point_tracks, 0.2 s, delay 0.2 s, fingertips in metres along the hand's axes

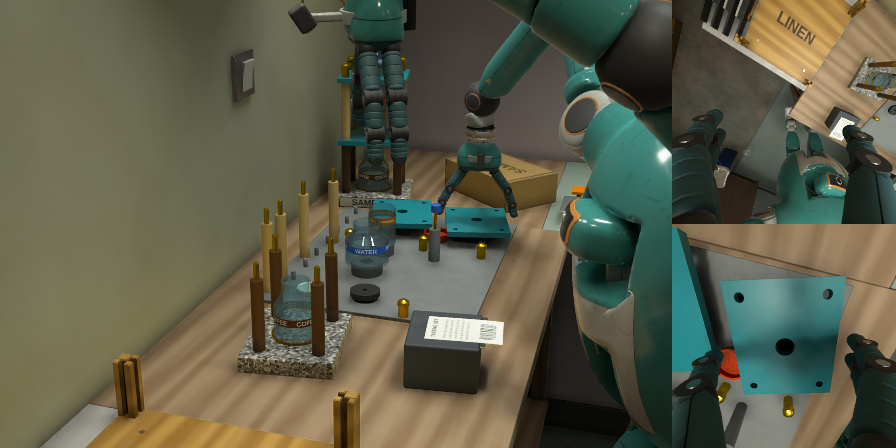R 295 -32 1934, 0 94 34, 100 2 -6, 126, tips 0 -77 145, 12 76 146, -12 77 145. L 37 -96 943, 1 94 34, -16 -34 93, 126, tips 0 75 145, 12 -74 147, -12 -74 147. Base. Camera 703, -1 -94 -34
0: (478.4, 152.7, 1.893)
1: (440.5, 207.3, 1.938)
2: (510.6, 208.6, 1.929)
3 thumb: (0.000, -0.077, 0.145)
4 index: (0.012, 0.076, 0.146)
5 middle: (-0.012, 0.077, 0.145)
10: (372.1, 10.3, 0.902)
11: (358.6, 113.5, 1.011)
12: (386.4, 148.2, 0.875)
13 thumb: (0.000, 0.075, 0.145)
14 index: (0.012, -0.074, 0.147)
15 middle: (-0.012, -0.074, 0.147)
base: (0.000, 0.000, 0.000)

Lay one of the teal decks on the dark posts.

0: (478.2, 162.7, 1.900)
1: (440.5, 216.6, 1.947)
2: (510.4, 218.3, 1.936)
10: (371.8, 10.4, 0.902)
11: (358.4, 113.6, 1.011)
12: (386.3, 148.4, 0.875)
